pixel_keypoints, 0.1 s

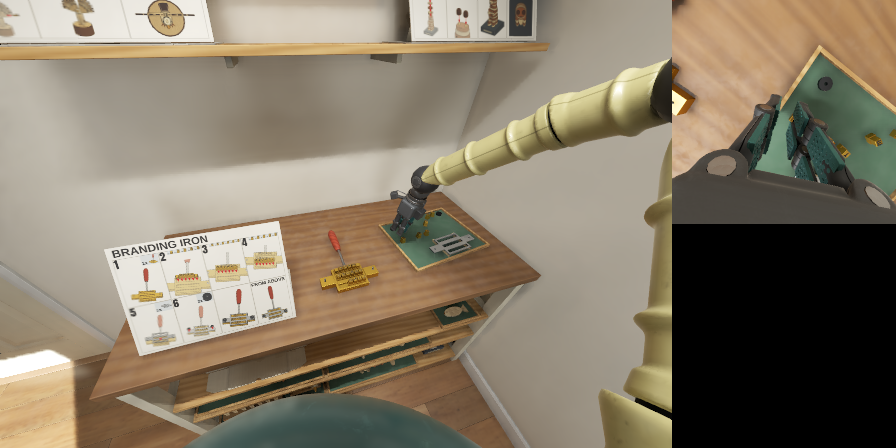R 248 14 868, -14 65 74, 77 -40 50, 19. Base. Camera 662, 0 -77 -64

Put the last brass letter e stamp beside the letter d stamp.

R584464533568496542577492533 B500500500
